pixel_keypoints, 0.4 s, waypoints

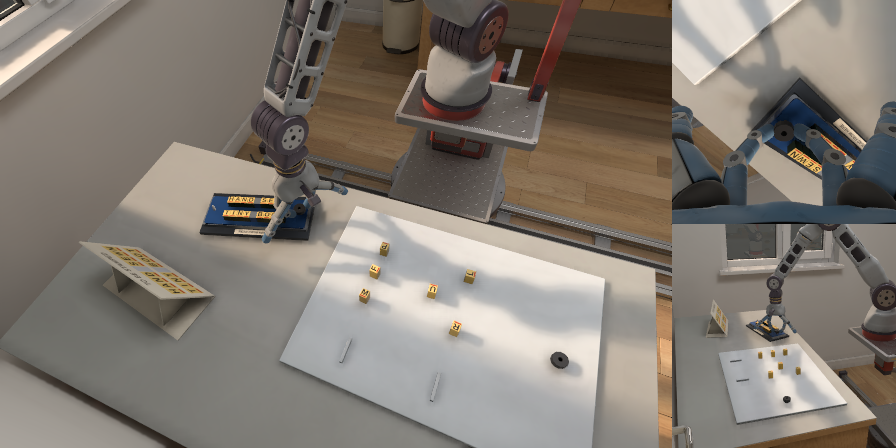R -73 -26 895, 9 56 82, -81 52 -27, 126, tips 18 -100 130, 18 103 128, -18 18 149, -18 -19 149. Camera 758, -8 -57 -82

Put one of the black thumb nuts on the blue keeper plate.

R449431501489495458430473543t500500500i500500501m500489496r500513496
